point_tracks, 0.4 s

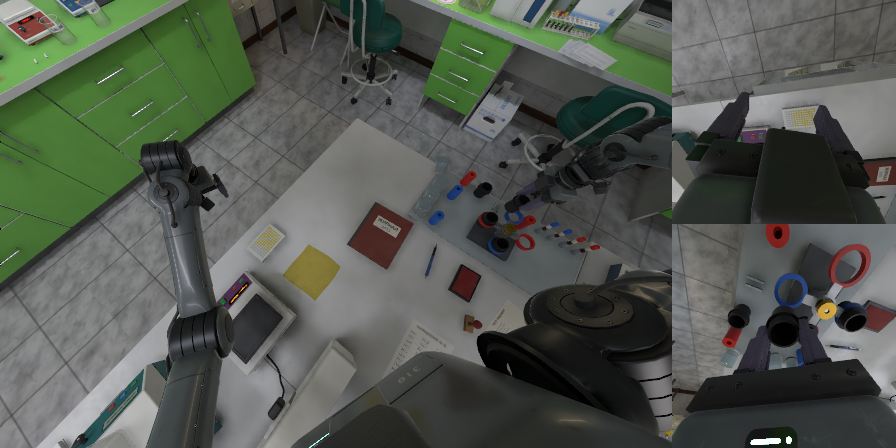R 599 -75 711, -12 35 93, -9 93 -36, 41. L -379 -71 657, -16 29 94, 84 -46 28, 94. Camera 814, 0 -36 -93
0: (564.0, 179.6, 0.600)
1: (521.7, 191.0, 0.722)
2: (525.7, 208.1, 0.701)
10: (186.7, 179.1, 0.544)
11: (224.8, 190.5, 0.673)
12: (185.8, 207.3, 0.641)

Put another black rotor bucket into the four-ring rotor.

0: (576.5, 189.0, 0.601)
1: (531.3, 199.6, 0.722)
2: (533.8, 214.3, 0.703)
10: (186.6, 179.0, 0.544)
11: (224.7, 190.4, 0.673)
12: (185.6, 207.2, 0.640)
